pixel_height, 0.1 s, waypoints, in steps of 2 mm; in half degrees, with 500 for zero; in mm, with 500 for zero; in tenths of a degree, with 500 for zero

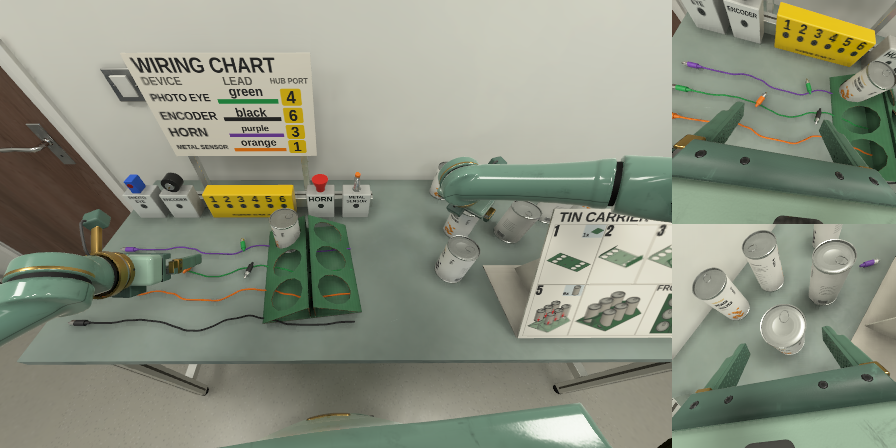R 344 452 466, 49 74 45, 67 0 -74, 102. L -348 430 284, 0 74 68, 100 0 0, 106. Base. Camera 1449, 0 75 67, 100 0 0

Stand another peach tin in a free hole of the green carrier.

R467207490500500500500 L167259509500500499500 B500500500
